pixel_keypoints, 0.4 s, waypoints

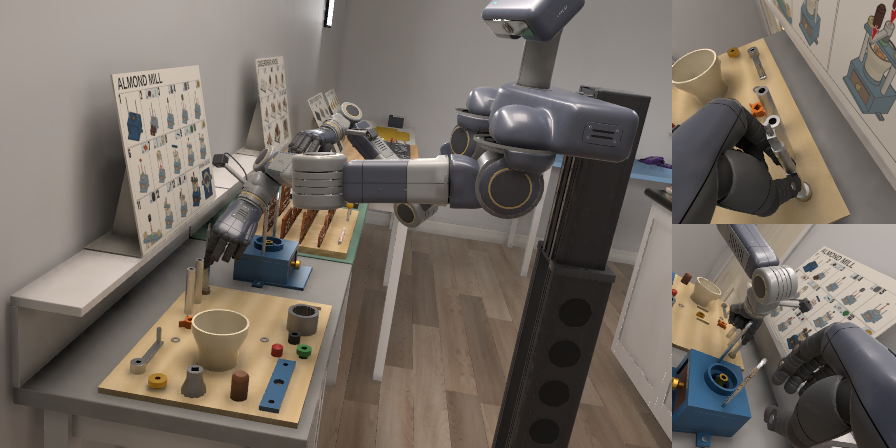R -73 -129 1536, -38 90 -20, -32 -33 -89, 20, tips 15 30 124, 21 64 125, 4 64 125, -12 65 122, -28 67 109. L -255 74 1256, -48 82 29, 11 -27 96, 0, tips 14 -36 124, 16 -55 126, 6 -43 69, -10 -40 61, -21 -39 55. Base. Camera 549, 13 -95 -29

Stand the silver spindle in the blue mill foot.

R488357500474426502466414498t500500500i500500499m500501499r500500500l500501500 L400467496t502483493i503519493m500500496r500499497l500499497 B500500500
